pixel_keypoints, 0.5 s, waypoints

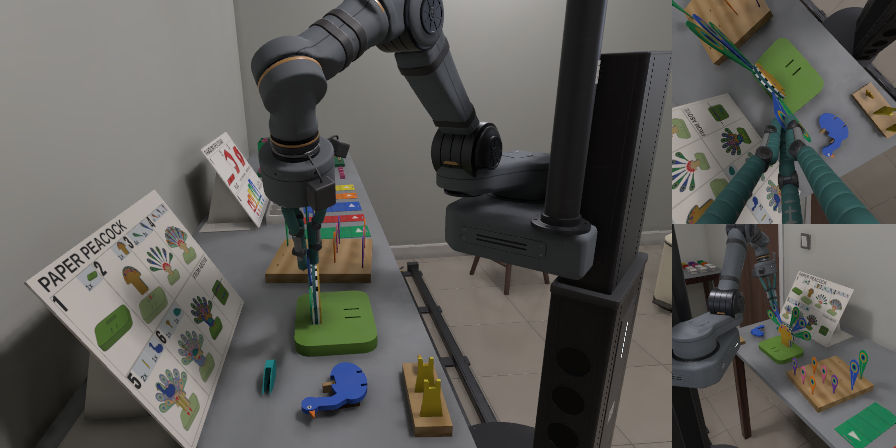R -47 53 731, 3 76 65, 100 -6 3, 8. Base. Camera 476, -4 -95 -32

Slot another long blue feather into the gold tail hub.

R464459500456549500482547501 B500500500
